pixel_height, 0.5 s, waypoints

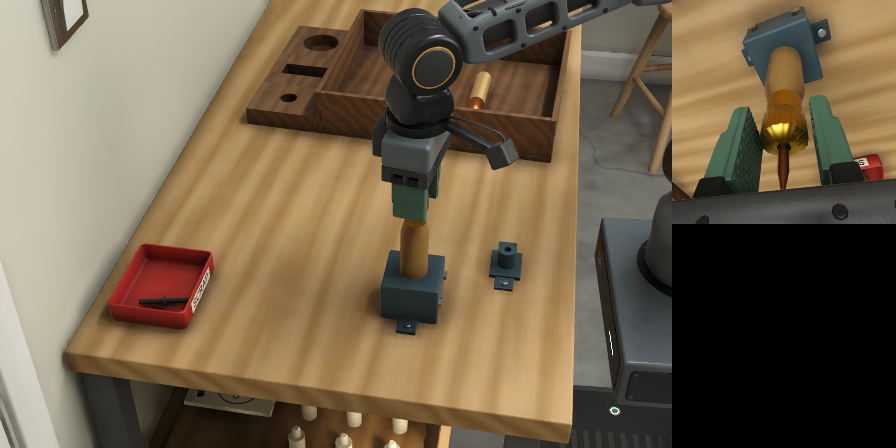R 77 669 884, 1 100 1, -36 1 -93, 37. Base. Camera 835, -1 62 78, 100 2 0

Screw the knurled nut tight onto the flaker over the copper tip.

R415196166499376499500 B500500500
